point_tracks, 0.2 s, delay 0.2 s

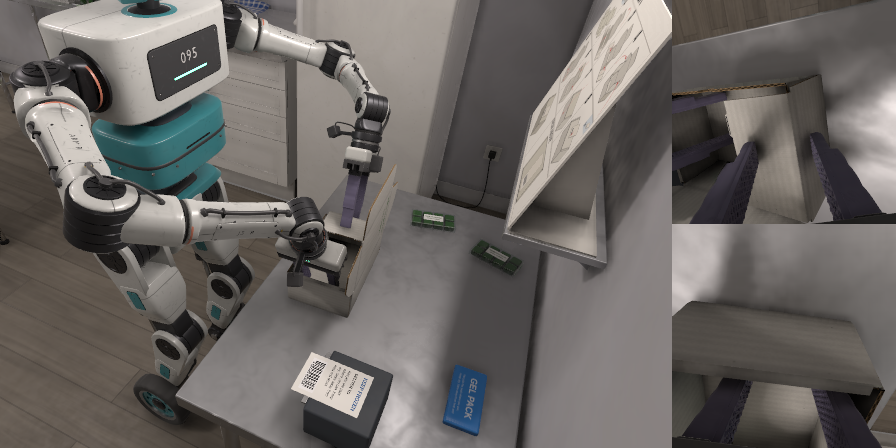R -34 124 979, 9 51 85, -92 -28 26, 56. L 33 -7 1043, -19 97 16, 30 -10 95, 52. Base. Camera 741, 5 -77 -64
0: (312.2, 255.5, 0.876)
1: (335.6, 285.9, 0.969)
2: (303.7, 274.9, 0.989)
10: (359.1, 168.6, 1.025)
11: (353.2, 218.5, 1.078)
12: (344.7, 221.3, 1.009)
base: (0.000, 0.000, 0.000)

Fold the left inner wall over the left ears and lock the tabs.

0: (311.8, 259.7, 0.888)
1: (334.8, 289.3, 0.981)
2: (303.3, 278.4, 1.000)
10: (352.8, 179.9, 0.992)
11: (352.7, 221.2, 1.078)
12: (343.0, 233.9, 1.021)
